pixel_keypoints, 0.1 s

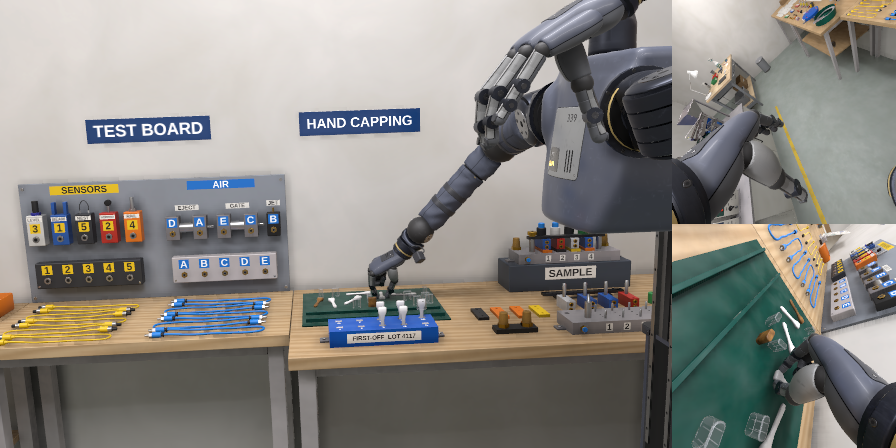R 132 200 1727, 3 89 46, -100 4 -2, 4, tips 15 33 124, 15 61 126, 7 43 71, -10 40 63, -21 39 57. L 213 -93 627, 4 99 17, 100 -4 2, 96, tips 15 12 123, 21 -106 124, 4 -106 125, -13 -107 122, -28 -104 102. Base. Camera 505, -4 -99 -17

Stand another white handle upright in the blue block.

R545542499548597498543596498t501510497i502487496m500500498r500500497l501500498 L706184501 B500500500
